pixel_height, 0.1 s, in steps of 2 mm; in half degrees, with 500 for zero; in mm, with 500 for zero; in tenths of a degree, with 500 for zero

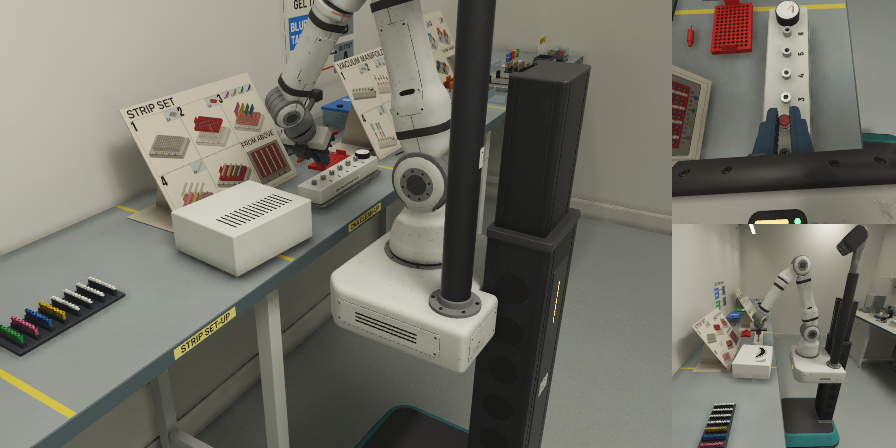R -44 507 1411, 31 74 59, 88 0 -47, 11. Base. Camera 1463, -1 43 90, 100 2 0

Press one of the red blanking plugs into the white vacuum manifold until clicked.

R321161474500500500489 B500500500
